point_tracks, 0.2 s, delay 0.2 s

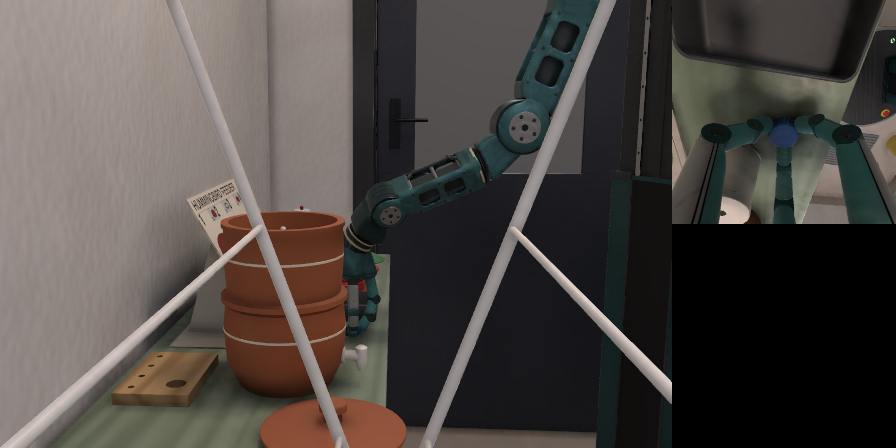R 29 189 1291, 1 99 17, 89 7 -45, 29, tips 0 -23 152, 20 11 153, -20 12 153. Base. Camera 418, -1 -99 -17
0: (350.0, 261.2, 1.271)
1: (338.6, 322.1, 1.302)
2: (362.4, 325.6, 1.280)
3: (0.000, -0.023, 0.152)
4: (0.020, 0.011, 0.153)
5: (-0.020, 0.012, 0.153)
base: (0.000, 0.000, 0.000)

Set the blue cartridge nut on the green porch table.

0: (349.9, 247.4, 1.266)
1: (335.9, 308.4, 1.300)
2: (365.0, 312.4, 1.273)
3: (0.000, -0.030, 0.152)
4: (0.027, 0.015, 0.153)
5: (-0.026, 0.015, 0.153)
